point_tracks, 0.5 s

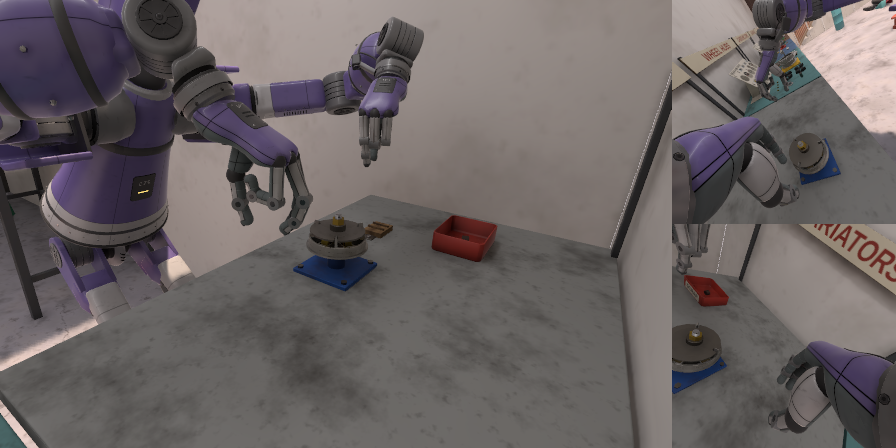R -83 -8 455, -4 93 38, 97 13 -22, 38, tips 15 20 124, 24 73 126, 6 73 126, -10 41 66. L 63 -123 678, -4 93 37, 32 -34 88, 20, tips 15 -22 125, 15 -71 126, 7 -44 73, -10 -40 65. Base. Camera 327, 4 -93 -37
0: (263.3, 114.6, 0.410)
1: (244.6, 213.6, 0.461)
2: (289.0, 219.7, 0.449)
3: (0.015, 0.020, 0.124)
4: (0.024, 0.073, 0.126)
5: (0.006, 0.073, 0.126)
6: (-0.010, 0.041, 0.066)
10: (374.8, 84.6, 0.633)
11: (372.2, 153.1, 0.696)
12: (366.9, 157.1, 0.660)
13: (0.015, -0.022, 0.125)
14: (0.015, -0.071, 0.126)
15: (0.007, -0.044, 0.073)
16: (-0.010, -0.040, 0.065)
base: (0.000, 0.000, 0.000)

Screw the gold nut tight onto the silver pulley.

0: (263.3, 114.8, 0.410)
1: (244.4, 213.8, 0.461)
2: (289.1, 219.9, 0.449)
3: (0.015, 0.020, 0.125)
5: (0.006, 0.074, 0.126)
10: (378.2, 82.5, 0.640)
11: (374.5, 150.4, 0.703)
12: (371.2, 154.4, 0.667)
